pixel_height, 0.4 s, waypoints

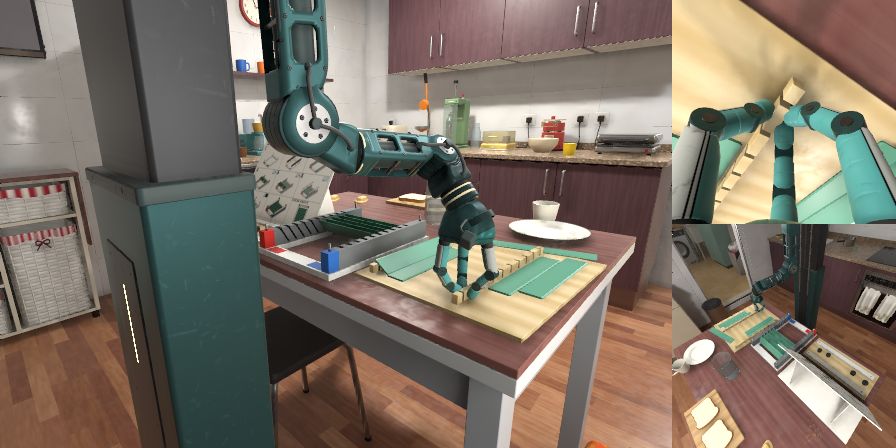R 222 297 629, 0 100 0, -68 0 73, 7, tips 0 -18 152, 7 4 149, -7 4 148. Base. Camera 322, -1 26 97, 100 2 0

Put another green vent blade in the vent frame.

R455291026500498500493t500528482i494484493m502485495 B500500500
